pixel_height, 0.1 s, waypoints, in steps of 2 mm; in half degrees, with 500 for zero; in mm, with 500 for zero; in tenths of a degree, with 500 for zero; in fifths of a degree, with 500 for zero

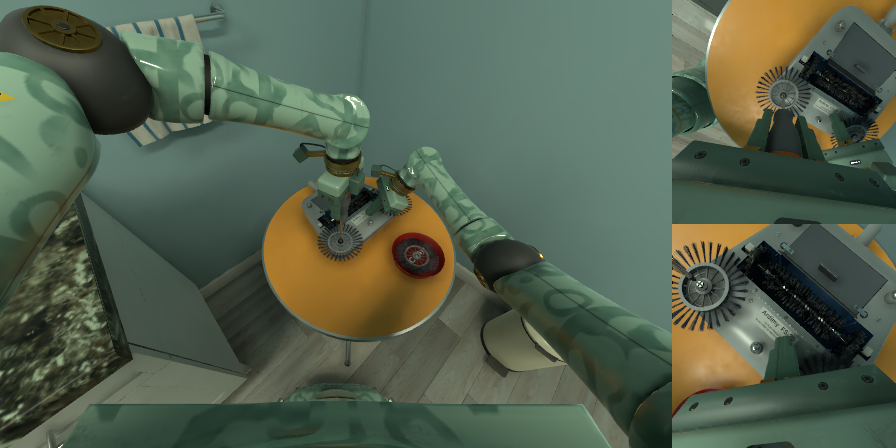R 106 523 458, -51 86 3, -12 -11 99, 0. L 10 395 354, -2 100 0, 50 1 87, 32. Base. Head 0 52. Camera 1334, 0 79 62, 100 0 0

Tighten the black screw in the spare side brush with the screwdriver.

R369212402500500499501 L339210466501501500468 B500500500 E498499
